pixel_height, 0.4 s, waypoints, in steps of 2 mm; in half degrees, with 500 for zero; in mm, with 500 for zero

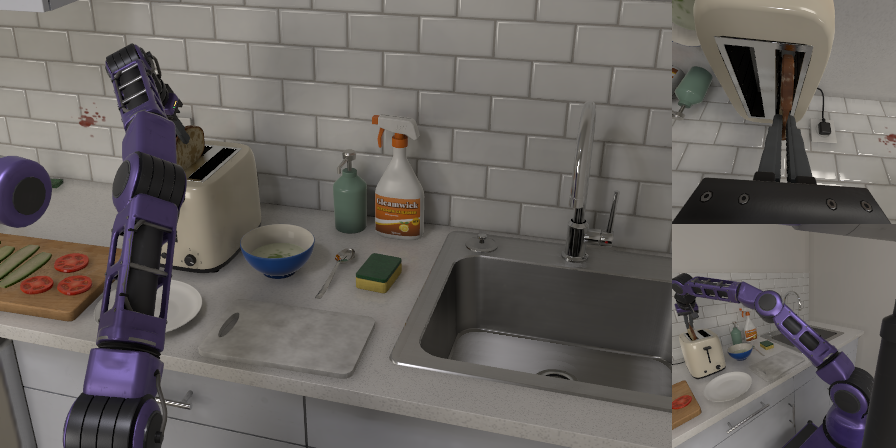R -330 632 1659, 21 78 59, -94 0 33, 5. Camera 1792, -1 45 89, 100 3 0

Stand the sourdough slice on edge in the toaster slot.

R183155559489499505522
